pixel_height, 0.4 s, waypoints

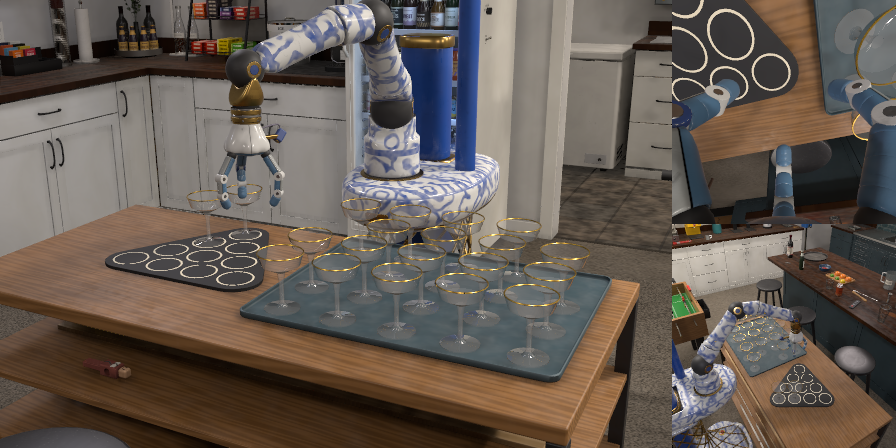R -183 456 1581, -3 100 -7, 30 -6 -95, 90, tips 0 -53 146, 46 26 147, -45 26 147. Base. Camera 633, -1 31 95, 100 2 0

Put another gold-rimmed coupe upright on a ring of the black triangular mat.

R274217173494493502501t500501500i500500500m500500500 B500500500
